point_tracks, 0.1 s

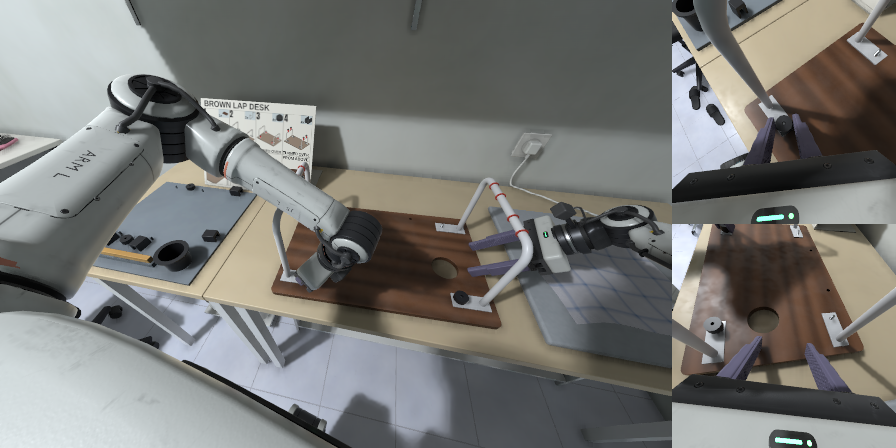R 363 89 584, -61 33 72, 42 -64 65, 80. L -70 121 544, -39 39 83, 63 -54 55, 33. Base. Head 22 45. Camera 502, 0 -71 -70
0: (531.3, 245.3, 0.498)
1: (473.8, 272.0, 0.552)
2: (474.4, 243.7, 0.617)
10: (323.4, 260.1, 0.444)
11: (313.8, 265.7, 0.559)
12: (298.4, 280.3, 0.530)
base: (0.000, 0.000, 0.000)
head: (0.385, 0.778)

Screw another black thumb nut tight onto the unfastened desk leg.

0: (528.8, 247.5, 0.503)
1: (472.4, 274.2, 0.557)
2: (473.0, 245.9, 0.622)
10: (324.0, 259.7, 0.445)
11: (309.7, 269.7, 0.551)
12: (303.9, 275.2, 0.539)
head: (0.384, 0.778)
